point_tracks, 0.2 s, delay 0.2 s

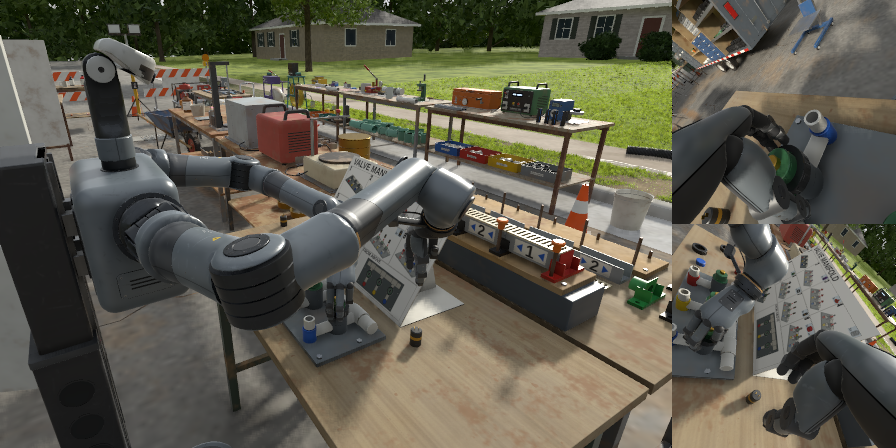R 165 94 846, 0 92 39, 1 -39 92, 46, tips 17 16 124, 26 78 125, 6 78 125, -13 40 67. L 1 201 1025, 1 92 40, 6 -40 91, 70, tips 17 -3 124, 27 -89 125, 6 -90 125, -13 -41 63. Base. Camera 665, 0 -92 -39
0: (421.1, 214.2, 0.799)
1: (419.2, 277.2, 0.816)
2: (413.6, 261.4, 0.876)
3: (0.017, 0.016, 0.124)
4: (0.026, 0.078, 0.125)
5: (0.006, 0.078, 0.125)
6: (-0.013, 0.040, 0.067)
10: (335.1, 262.0, 0.976)
11: (336.4, 294.6, 1.066)
12: (334.4, 315.9, 0.984)
13: (0.017, -0.003, 0.124)
14: (0.027, -0.089, 0.125)
15: (0.006, -0.090, 0.125)
16: (-0.013, -0.041, 0.063)
base: (0.000, 0.000, 0.000)

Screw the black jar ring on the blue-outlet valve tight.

0: (421.0, 214.1, 0.799)
1: (419.1, 277.2, 0.816)
2: (413.5, 261.3, 0.876)
4: (0.027, 0.078, 0.125)
6: (-0.013, 0.040, 0.066)
10: (334.2, 262.3, 0.975)
11: (324.6, 297.0, 1.057)
12: (345.3, 314.0, 0.990)
13: (0.016, -0.004, 0.124)
14: (0.028, -0.090, 0.125)
15: (0.006, -0.089, 0.125)
16: (-0.013, -0.041, 0.066)
